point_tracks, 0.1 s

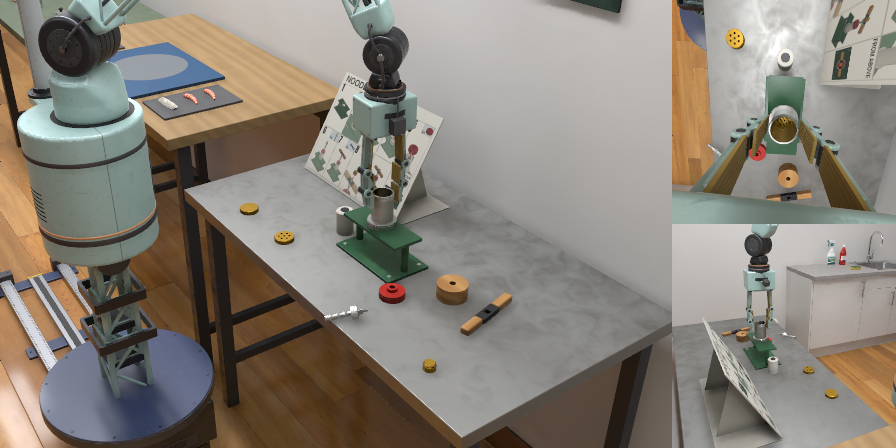R 107 -68 1839, 1 87 50, 87 -26 43, 61. Camera 1030, -1 -87 -50
0: (382.9, 145.3, 1.779)
1: (366.7, 197.5, 1.821)
2: (396.6, 188.9, 1.856)

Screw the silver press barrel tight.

0: (382.9, 145.4, 1.778)
1: (371.3, 200.0, 1.811)
2: (392.0, 186.8, 1.866)
